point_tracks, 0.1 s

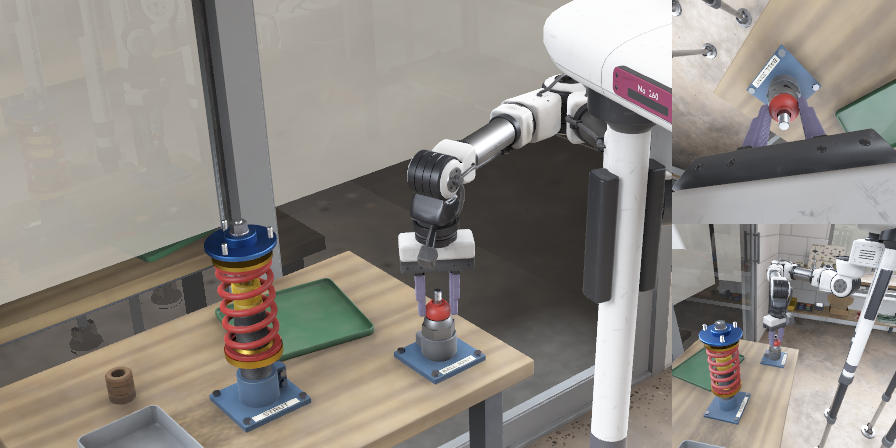R 158 127 1736, 6 89 45, -100 6 2, 38. Base. Camera 991, -7 -89 -44
0: (435.1, 236.6, 1.683)
1: (455.5, 304.1, 1.736)
2: (418.2, 306.2, 1.737)
base: (0.000, 0.000, 0.000)

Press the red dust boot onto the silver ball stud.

0: (435.2, 240.9, 1.686)
1: (451.9, 308.4, 1.739)
2: (422.1, 310.1, 1.740)
